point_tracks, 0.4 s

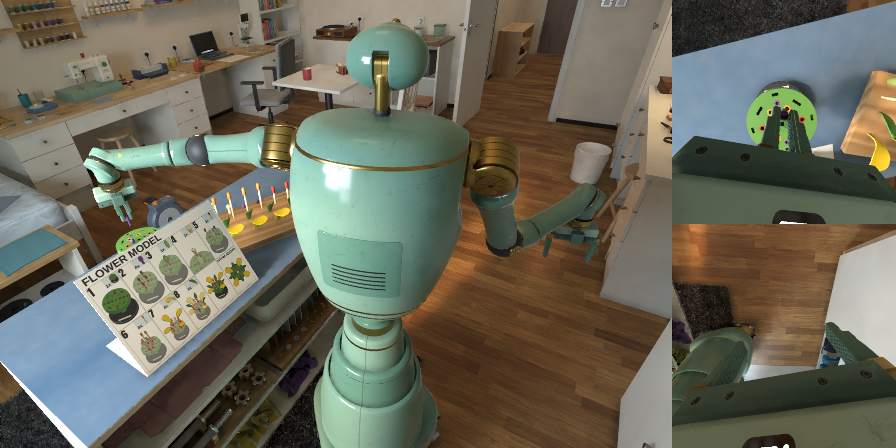R 730 99 1253, 6 82 57, 95 12 -28, 110. L -679 -26 1281, -4 72 69, 85 -34 40, 11. Base. Camera 876, -5 -82 -57
0: (576.2, 223.2, 1.185)
1: (542.9, 251.4, 1.271)
2: (588.7, 257.2, 1.235)
10: (112.3, 185.8, 1.199)
11: (130.5, 213.4, 1.288)
12: (120.2, 216.6, 1.275)
base: (0.000, 0.000, 0.000)

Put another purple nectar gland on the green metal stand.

0: (576.1, 223.1, 1.185)
1: (542.9, 251.3, 1.272)
2: (588.7, 257.1, 1.235)
10: (113.3, 196.4, 1.213)
11: (129.0, 223.8, 1.299)
12: (122.3, 225.8, 1.291)
